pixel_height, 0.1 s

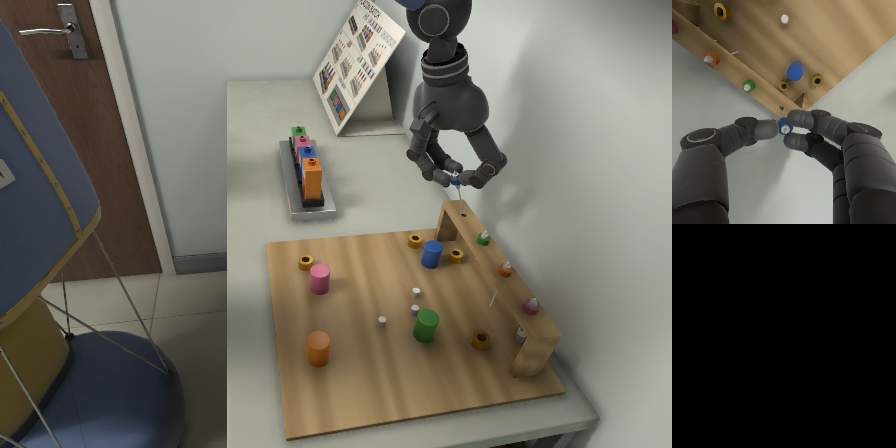R 214 363 587, 32 95 6, -68 19 71, 7, tips 0 -18 158, 15 13 161, -15 11 160. Base. Camera 531, 3 62 78, 100 -5 0

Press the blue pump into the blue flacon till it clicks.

R435167172496487503493t500504498i500496498m500498499 B500500500
